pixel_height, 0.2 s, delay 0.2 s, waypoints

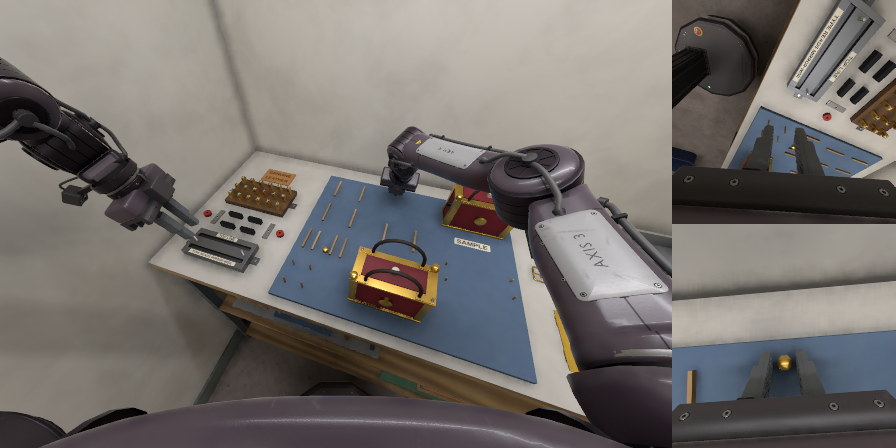R 213 557 617, 15 88 45, 95 0 -31, 27. L -301 372 301, 34 94 3, -9 0 100, 24. Base. Head 0 50. Camera 587, 0 77 64, 100 0 0

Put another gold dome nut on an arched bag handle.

R395189031500500500473 L187226215500501500500 B500500500
